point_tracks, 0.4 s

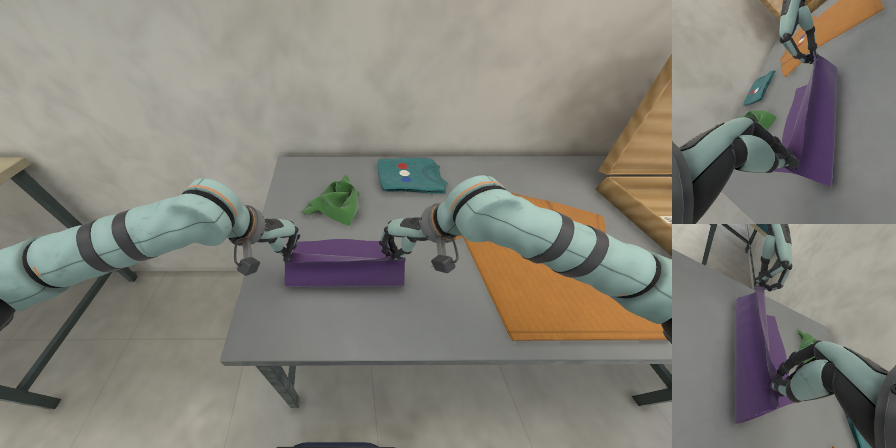R 121 64 509, 0 71 70, -72 -49 49, 0, tips 16 40 103, 19 51 104, 3 40 105. L -100 65 507, 0 71 71, -67 52 -52, 0, tips 9 -45 102, 17 -34 102, 3 -53 104. Base. Head 0 35. Camera 507, 0 -69 -72
0: (406.2, 210.5, 0.425)
1: (398.6, 257.1, 0.504)
2: (390.3, 251.7, 0.514)
3: (0.016, 0.040, 0.103)
4: (0.019, 0.051, 0.104)
5: (0.003, 0.040, 0.105)
10: (275.8, 211.2, 0.422)
11: (281.7, 257.9, 0.502)
12: (289.3, 252.1, 0.513)
13: (0.009, -0.045, 0.102)
14: (0.017, -0.034, 0.102)
15: (0.003, -0.053, 0.104)
base: (0.000, 0.000, 0.000)
head: (0.001, 0.612)

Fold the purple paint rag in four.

0: (401.2, 199.3, 0.461)
1: (395.4, 246.9, 0.535)
2: (387.6, 242.3, 0.545)
3: (0.017, 0.065, 0.088)
4: (0.017, 0.038, 0.099)
5: (0.005, 0.029, 0.099)
10: (280.2, 199.5, 0.460)
11: (284.5, 247.2, 0.533)
12: (291.7, 242.3, 0.544)
13: (0.017, -0.068, 0.089)
14: (0.014, -0.019, 0.093)
15: (0.004, -0.044, 0.101)
head: (0.003, 0.612)
